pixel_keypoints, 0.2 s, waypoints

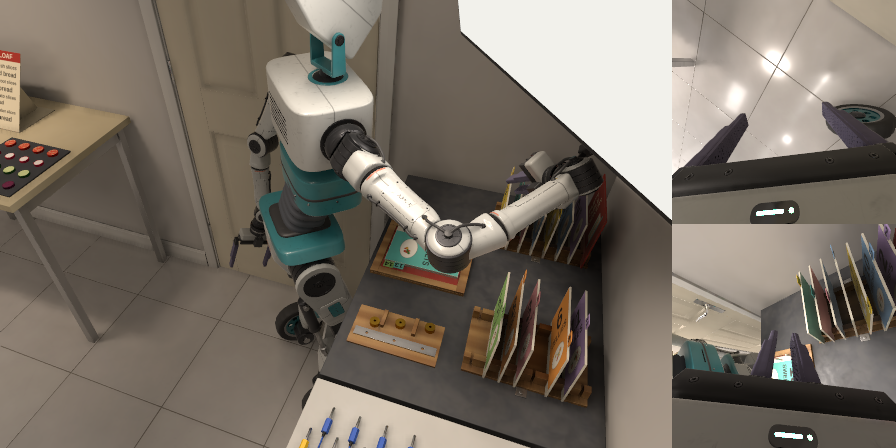R 448 -98 1250, -15 -2 99, 64 76 11, 23. L -353 158 2034, -31 78 55, 88 2 47, 128. Base. Camera 1860, -2 -75 -67

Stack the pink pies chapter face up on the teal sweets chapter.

R710420517677427516689444514 L419523500429556500394557500 B500500500
